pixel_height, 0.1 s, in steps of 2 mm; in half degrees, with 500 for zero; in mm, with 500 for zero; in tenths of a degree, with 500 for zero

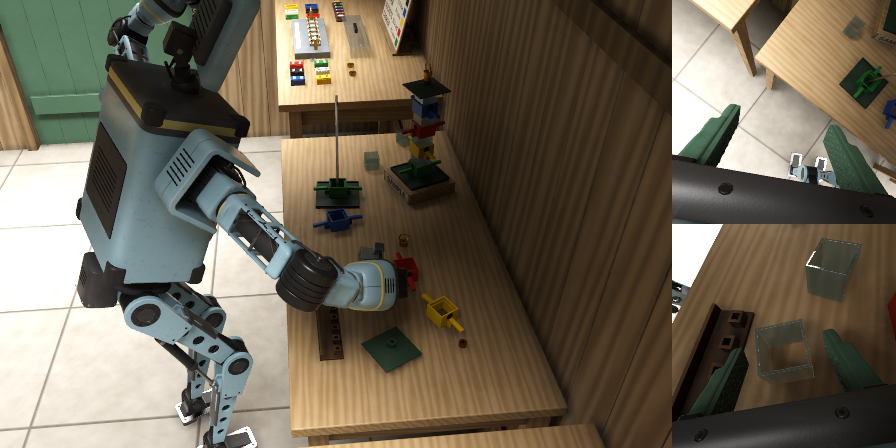R 52 1156 1242, -33 63 71, 91 1 41, 72. L -344 746 1886, 38 90 21, 50 -1 -87, 80. Base. Camera 1968, -1 61 79, 100 1 0

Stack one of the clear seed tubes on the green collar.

R358284398500500500500 L224037611 B500500500
